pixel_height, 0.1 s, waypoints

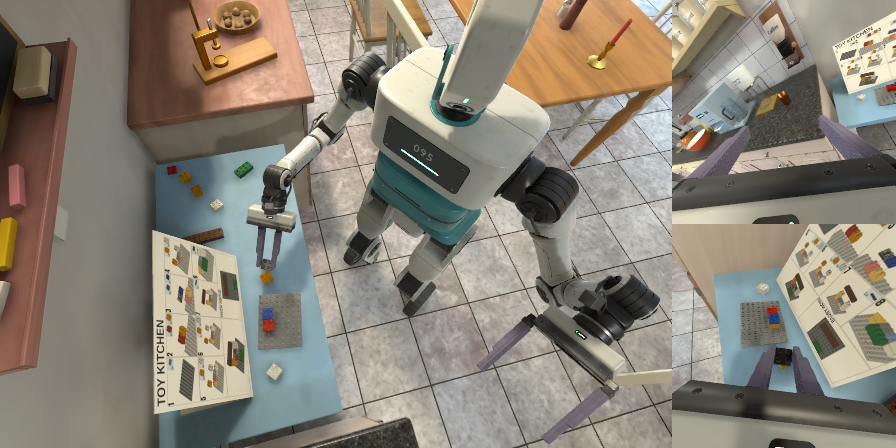R -176 980 365, -15 71 -69, -98 0 22, 30. L 329 671 9, -72 37 -59, -43 43 79, 128. Base. Camera 1078, 3 89 45, 100 -3 0

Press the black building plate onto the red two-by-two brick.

R265281094500492500470 B500500500
